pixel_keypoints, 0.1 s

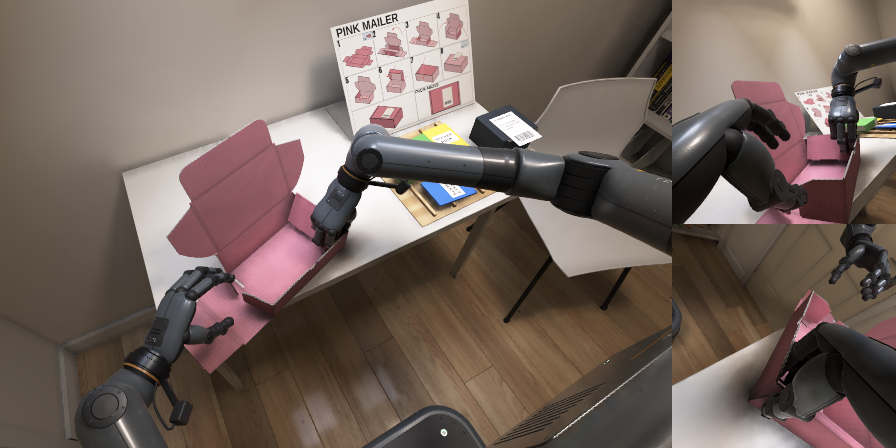R -4 27 810, -7 49 87, -66 63 -41, 30, tips 19 18 127, 25 65 126, 6 65 126, -13 40 64. L -191 132 641, 49 -9 87, 5 100 7, 60, tips 17 -8 124, 27 -85 125, 6 -85 125, -16 -85 121. Base. Camera 1501, 0 -59 -81

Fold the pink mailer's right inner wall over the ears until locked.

R501476504503511500492527508t504527496i499490497m500488495r500500500 L326654512395649503385578503t500500500i500500500m500500500r500500500 B500500500
